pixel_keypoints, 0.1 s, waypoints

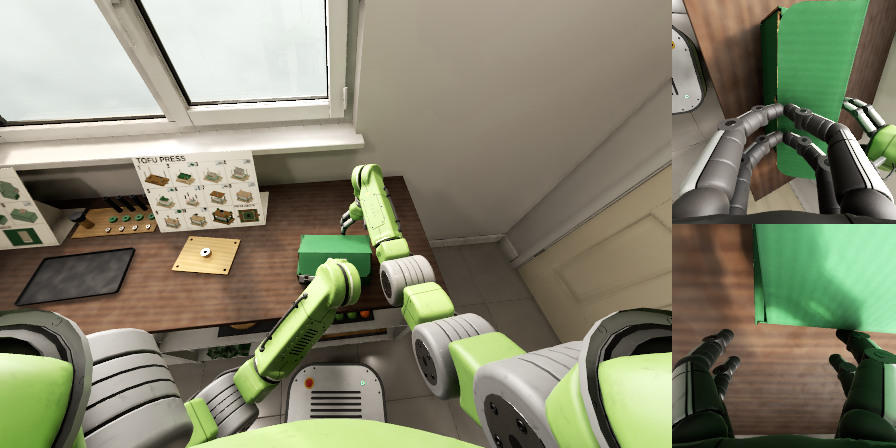R 92 17 876, 0 58 81, -100 8 -5, 115, tips 18 -64 147, 18 66 146, -18 64 147, -18 -64 147. L 3 149 690, 0 14 99, 0 -99 14, 0, tips 19 6 146, 18 -8 147, -18 -7 147, -18 6 145. Base. Head 0 54. Camera 797, 0 -59 -81

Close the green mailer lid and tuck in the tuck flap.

R526475500542503501504508498t500500500i500503499m500500500r500500500 L500571432500550452500594430t500534501i500470500m500467499r500532501 B500500500 E496499
